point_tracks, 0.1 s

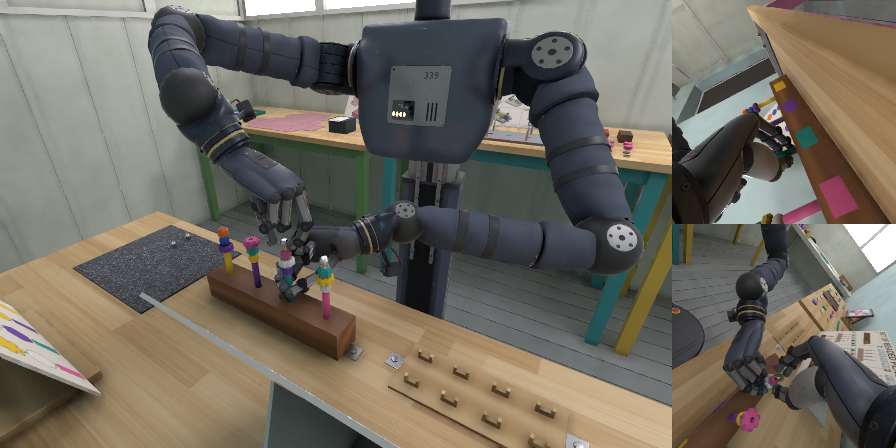R -78 20 524, 3 92 39, 95 9 -29, 17, tips 15 30 124, 24 62 125, 7 63 125, -10 42 58, -22 41 52. L -74 101 556, -53 61 -59, 83 24 -50, 0, tips 14 -39 123, 25 -54 125, 5 -49 125, -10 -43 56, -22 -42 51. Base. Camera 407, -3 -89 -46
0: (273.6, 155.3, 0.477)
1: (270.0, 235.6, 0.529)
2: (293.3, 238.2, 0.519)
3: (0.015, 0.030, 0.124)
4: (0.024, 0.062, 0.125)
5: (0.007, 0.063, 0.125)
6: (-0.010, 0.042, 0.058)
7: (-0.022, 0.041, 0.052)
10: (329.2, 239.2, 0.627)
11: (292.3, 290.3, 0.551)
12: (282.5, 286.1, 0.561)
13: (0.014, -0.039, 0.123)
14: (0.025, -0.054, 0.125)
15: (0.005, -0.049, 0.125)
16: (-0.010, -0.043, 0.056)
17: (-0.022, -0.042, 0.051)
base: (0.000, 0.000, 0.000)

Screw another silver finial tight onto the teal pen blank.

0: (274.9, 154.7, 0.477)
1: (269.3, 237.7, 0.521)
2: (297.2, 235.0, 0.526)
3: (0.015, 0.029, 0.124)
4: (0.024, 0.064, 0.125)
5: (0.007, 0.065, 0.125)
6: (-0.010, 0.041, 0.064)
7: (-0.022, 0.040, 0.056)
10: (331.4, 237.5, 0.633)
11: (294.9, 287.8, 0.557)
12: (285.1, 283.7, 0.567)
13: (0.019, -0.072, 0.106)
14: (0.017, -0.029, 0.112)
15: (0.005, -0.037, 0.117)
16: (-0.010, -0.044, 0.056)
17: (-0.021, -0.041, 0.051)
